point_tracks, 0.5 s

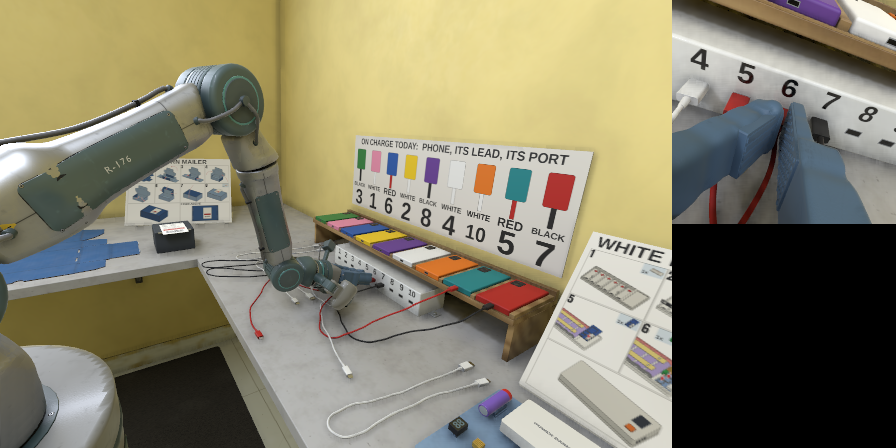R 80 146 886, 80 17 57, 54 22 -82, 4. Base. Camera 426, 4 -96 -28
0: (328.3, 273.6, 0.818)
1: (362.0, 275.6, 0.896)
2: (367.3, 278.7, 0.877)
base: (0.000, 0.000, 0.000)

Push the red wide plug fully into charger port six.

0: (331.8, 273.0, 0.821)
1: (364.5, 274.8, 0.901)
2: (370.6, 278.2, 0.880)
